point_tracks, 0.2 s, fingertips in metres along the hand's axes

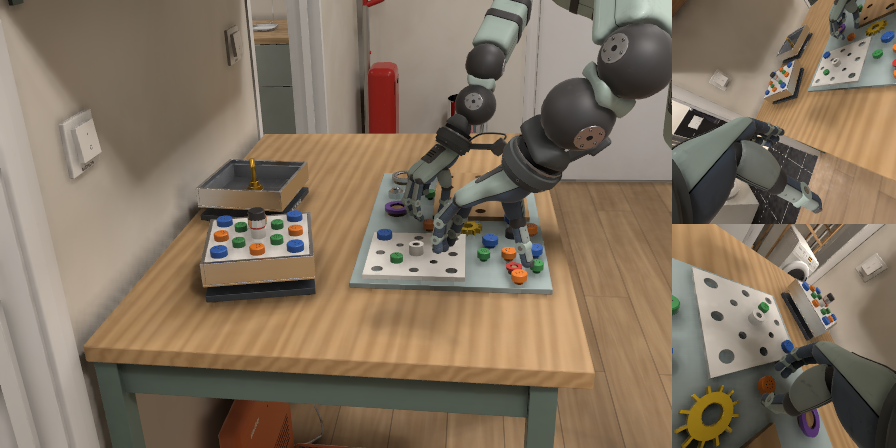R 167 -23 1308, 6 91 40, -93 20 -31, 32, tips 12 17 105, 20 61 106, 5 62 106, -9 34 55. L 174 29 854, 5 91 41, 81 20 -55, 81, tips 13 10 103, 18 -89 104, 3 -89 105, -11 -90 102. Base. Camera 563, -5 -91 -40
0: (428.5, 145.7, 1.260)
1: (441.9, 207.5, 1.316)
2: (416.0, 213.1, 1.300)
3 thumb: (0.012, 0.017, 0.105)
4 index: (0.020, 0.061, 0.106)
5 middle: (0.005, 0.062, 0.106)
6 ring: (-0.009, 0.034, 0.055)
10: (488.8, 149.6, 0.805)
11: (526.6, 258.3, 0.826)
12: (446.4, 239.1, 0.881)
13 thumb: (0.013, 0.010, 0.103)
14 index: (0.018, -0.089, 0.104)
15 middle: (0.003, -0.089, 0.105)
16 ring: (-0.011, -0.090, 0.102)
base: (0.000, 0.000, 0.000)

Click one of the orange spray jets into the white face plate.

0: (427.9, 152.8, 1.265)
1: (440.3, 214.3, 1.320)
2: (416.6, 219.5, 1.306)
3 thumb: (0.012, 0.021, 0.105)
4 index: (0.020, 0.058, 0.106)
5 middle: (0.005, 0.060, 0.105)
10: (489.0, 149.6, 0.805)
11: (526.7, 258.3, 0.826)
12: (446.5, 239.1, 0.881)
